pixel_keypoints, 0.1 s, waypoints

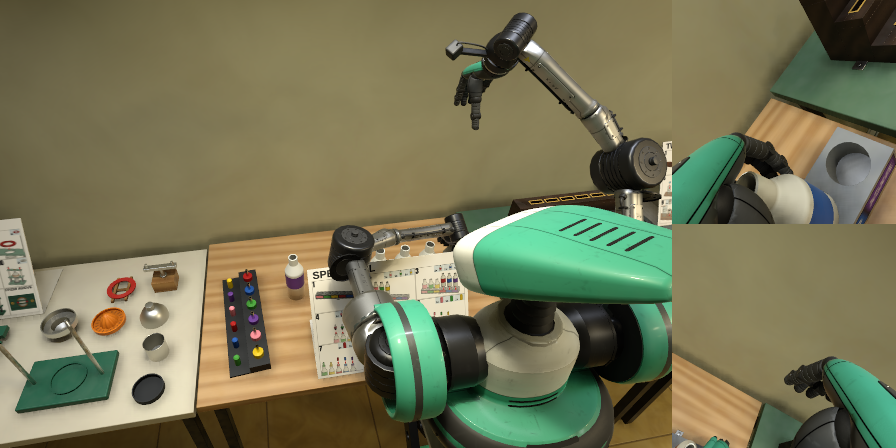R 297 -253 960, 1 75 66, -8 -65 75, 96, tips 15 -12 123, 21 106 124, 4 106 125, -13 107 122, -28 104 102. L 358 96 1311, -1 76 65, -27 63 -73, 48, tips 15 -13 124, 24 -77 125, 6 -77 125, -10 -43 56, -22 -42 51. Base. Camera 1049, 0 -75 -66

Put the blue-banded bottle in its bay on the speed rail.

R641252501637350501622315501 L621501500613554504615536497t500501500i500499500m500499500r500500500l501501501 B500500501
